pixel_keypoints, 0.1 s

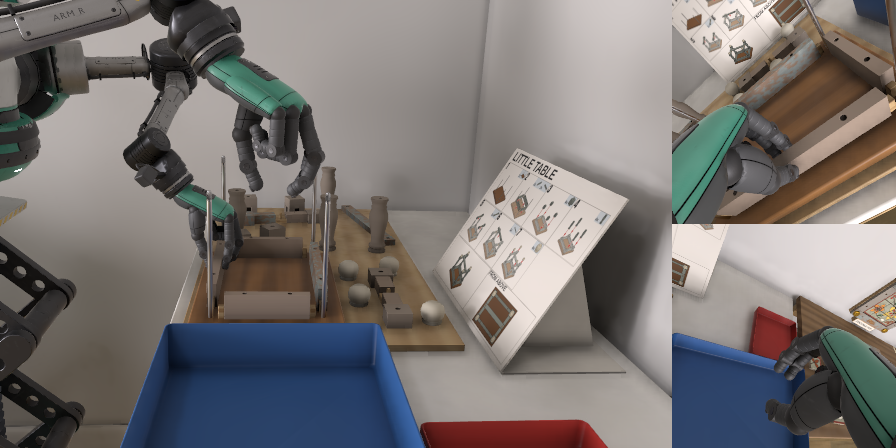R -66 -48 718, -2 96 27, 97 8 -22, 31, tips 15 24 124, 24 70 125, 6 70 126, -10 40 66, -21 39 59. L -210 63 1142, 2 96 27, -100 3 -4, 11, tips 15 -37 126, 21 -63 128, 3 -62 128, -10 -40 66, -22 -39 60. Base. Camera 459, 4 -96 -27

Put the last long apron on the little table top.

R439267500416432501464436499t500500500i500500500m500500500r500500500l500500500 L375457501374556501386556501t499481493i500509498m501511495r500500500l500500500 B500500500
